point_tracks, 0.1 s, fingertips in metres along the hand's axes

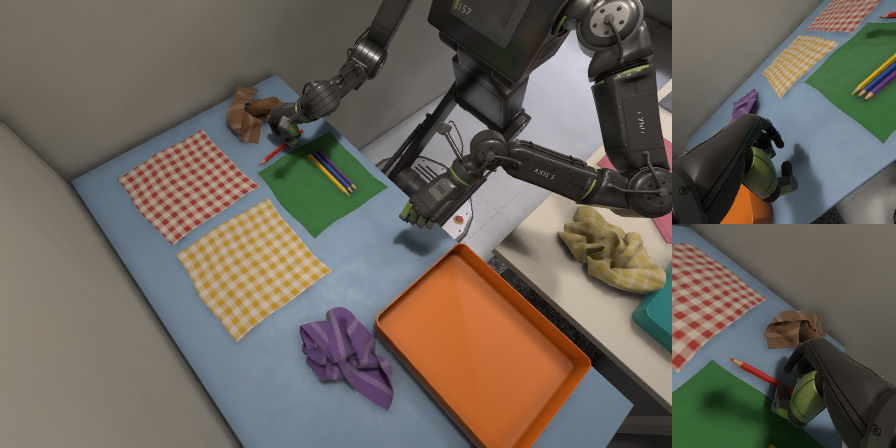R -145 -230 1012, -14 54 83, -75 -61 27, 9, tips 17 30 106, 18 64 108, 6 43 74, -10 40 66, -21 39 60. L 192 -20 868, -5 46 89, 84 -46 29, 12, tips 18 -28 107, 18 -66 108, 6 -44 74, -10 -40 66, -22 -40 59. Base. Camera 830, 5 -46 -88
0: (283.3, 103.8, 0.913)
1: (286.0, 142.1, 1.008)
2: (278.6, 136.4, 1.016)
3 thumb: (0.017, 0.030, 0.106)
4 index: (0.018, 0.064, 0.108)
5 middle: (0.006, 0.043, 0.074)
6 ring: (-0.010, 0.040, 0.066)
7 little: (-0.021, 0.039, 0.060)
10: (430.7, 186.9, 0.762)
11: (421.5, 211.7, 0.873)
12: (411.1, 217.8, 0.864)
13 thumb: (0.018, -0.028, 0.107)
14 index: (0.018, -0.066, 0.108)
15 middle: (0.006, -0.044, 0.074)
16 ring: (-0.010, -0.040, 0.066)
17 little: (-0.022, -0.040, 0.059)
base: (0.000, 0.000, 0.000)

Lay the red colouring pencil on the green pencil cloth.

0: (282.4, 106.5, 0.923)
1: (285.2, 144.1, 1.018)
2: (277.9, 138.5, 1.026)
3 thumb: (0.018, 0.029, 0.107)
6 ring: (-0.010, 0.041, 0.066)
10: (430.6, 186.8, 0.762)
11: (421.5, 211.5, 0.873)
12: (411.0, 217.7, 0.864)
13 thumb: (0.018, -0.028, 0.106)
15 middle: (0.006, -0.044, 0.073)
17 little: (-0.021, -0.040, 0.059)
